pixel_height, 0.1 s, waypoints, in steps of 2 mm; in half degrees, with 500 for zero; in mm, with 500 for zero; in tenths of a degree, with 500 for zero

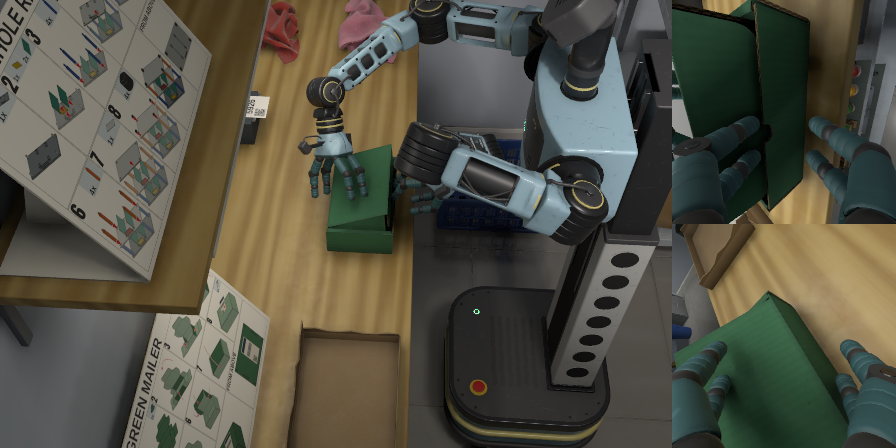R -38 1342 1159, 10 77 -63, -69 51 52, 104, tips 19 -60 131, 19 60 131, -19 60 131, -19 -62 131. L 113 1366 1158, -71 70 8, 69 71 -8, 45, tips 19 30 131, 19 -30 131, -19 -31 131, -19 30 131. Base. Camera 2235, -3 78 62, 100 3 0

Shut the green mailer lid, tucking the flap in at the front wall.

R339192443500495504501t500501500i500500500m500500500r500504501 L409194444499500489501t500500499i500500500m500494501r500500500 B500500500
